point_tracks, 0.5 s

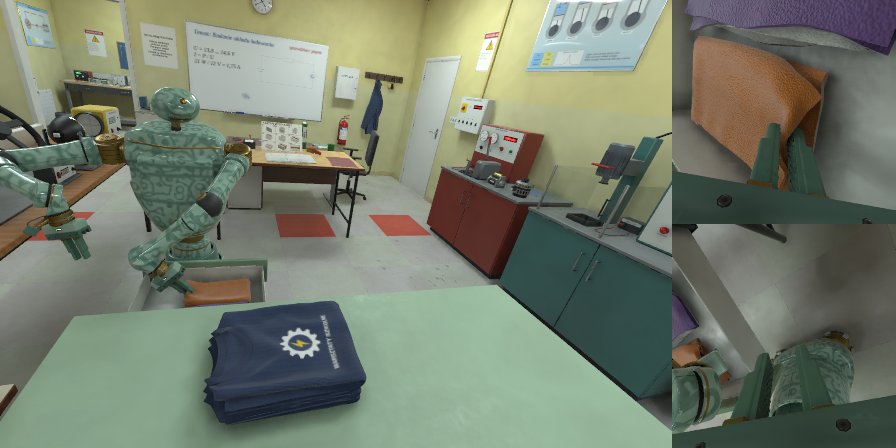R -840 103 987, 13 90 41, -99 11 7, 23. L -569 260 1155, 54 68 50, -80 60 6, 10. Base. Camera 1459, 13 -90 -41
0: (62.1, 221.4, 0.938)
1: (86.6, 253.6, 0.985)
2: (74.5, 255.0, 0.988)
10: (161.9, 271.8, 1.095)
11: (184.8, 292.6, 1.156)
12: (190.7, 288.1, 1.154)
base: (0.000, 0.000, 0.000)

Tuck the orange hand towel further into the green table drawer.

0: (62.1, 221.4, 0.938)
1: (86.6, 253.7, 0.985)
2: (74.5, 255.1, 0.988)
10: (161.4, 271.6, 1.094)
11: (182.8, 293.3, 1.155)
12: (190.5, 287.8, 1.153)
